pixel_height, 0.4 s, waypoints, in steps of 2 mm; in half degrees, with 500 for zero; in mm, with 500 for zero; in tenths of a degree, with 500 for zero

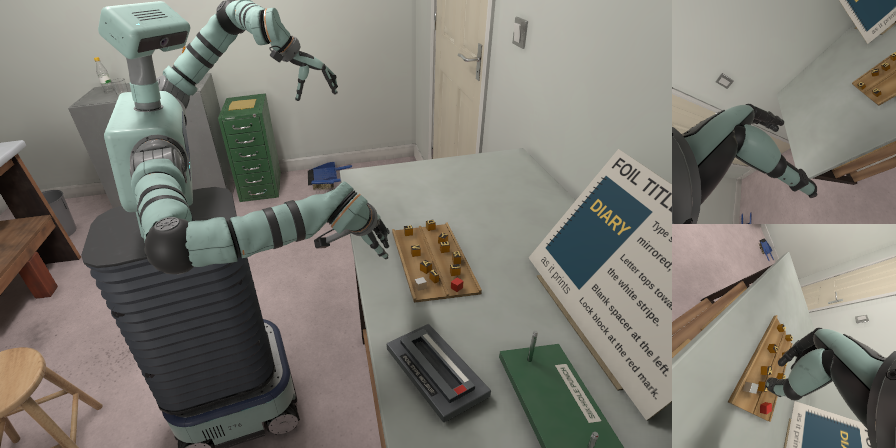R 47 578 750, 42 91 -7, 16 0 99, 12, tips 13 22 104, 13 57 105, 5 36 62. L -88 363 1158, 0 100 0, -96 0 -28, 81, tips 13 10 103, 18 -89 104, 3 -90 105. Base. Camera 1554, -6 56 83, 100 10 0

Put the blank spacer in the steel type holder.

R418268456501452481503t500498500i500503500m500500500 L316093595500500500500 B500500500
